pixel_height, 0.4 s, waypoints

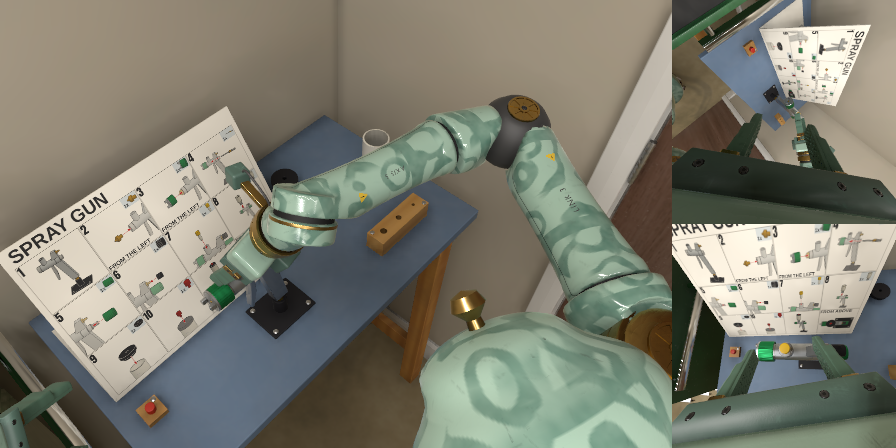R -142 669 481, -50 81 30, 51 0 86, 76. L -275 580 209, 17 64 75, -18 -73 66, 60. Base. Camera 905, 0 78 63, 100 0 0

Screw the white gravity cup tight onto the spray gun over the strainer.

R255239266497500496500 L065423325 B500500500
